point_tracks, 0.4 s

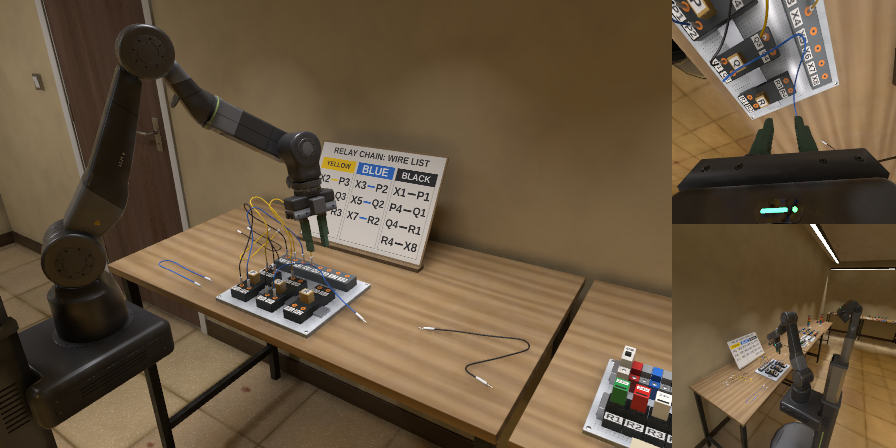R -43 46 1196, 17 96 23, 83 -26 49, 30. Base. Camera 677, -5 -92 -39
0: (307.3, 192.8, 1.169)
1: (307.4, 246.0, 1.184)
2: (325.5, 240.0, 1.208)
base: (0.000, 0.000, 0.000)

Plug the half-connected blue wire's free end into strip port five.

0: (317.6, 200.8, 1.192)
1: (320.5, 253.3, 1.195)
2: (336.7, 248.0, 1.218)
